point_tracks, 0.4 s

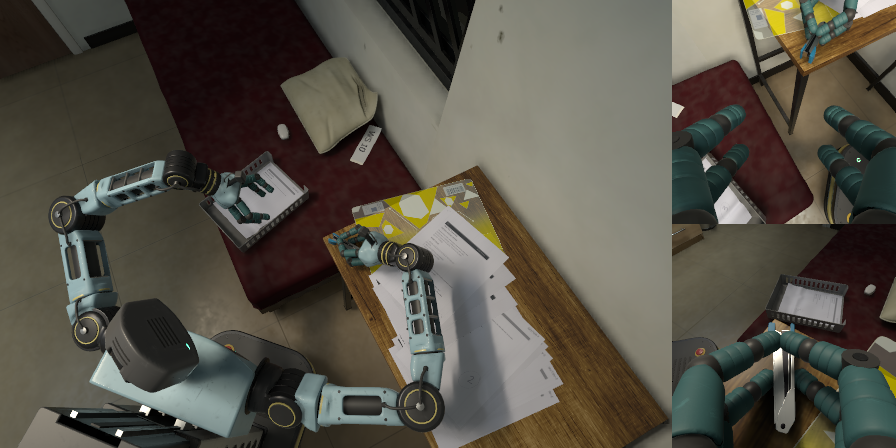R 26 48 1115, -69 -15 70, 51 -79 34, 0, tips 19 -9 128, 19 4 126, -19 14 130, -19 -14 130. L -186 -50 1073, 73 32 60, -6 91 -41, 60, tips 19 38 131, 19 -38 131, -19 -38 131, -19 37 131. Camera 1814, -4 -41 -91
0: (379.6, 250.2, 1.031)
1: (342.8, 244.3, 1.112)
2: (346.6, 238.2, 1.119)
3: (0.019, -0.009, 0.128)
4: (0.019, 0.004, 0.126)
5: (-0.019, 0.014, 0.130)
6: (-0.019, -0.014, 0.130)
10: (219.3, 185.9, 1.001)
11: (259.7, 217.7, 1.056)
12: (263.8, 189.6, 1.089)
13: (0.019, 0.038, 0.131)
14: (0.019, -0.038, 0.131)
15: (-0.019, -0.038, 0.131)
16: (-0.019, 0.037, 0.131)

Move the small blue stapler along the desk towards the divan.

0: (379.6, 250.3, 1.031)
1: (340.1, 248.7, 1.108)
2: (349.3, 234.1, 1.124)
3: (0.019, -0.027, 0.131)
4: (0.019, 0.025, 0.131)
5: (-0.019, 0.025, 0.131)
6: (-0.019, -0.026, 0.131)
10: (219.4, 185.9, 1.001)
11: (259.7, 217.8, 1.056)
12: (263.9, 189.5, 1.089)
13: (0.019, 0.039, 0.131)
15: (-0.019, -0.039, 0.131)
16: (-0.019, 0.038, 0.131)
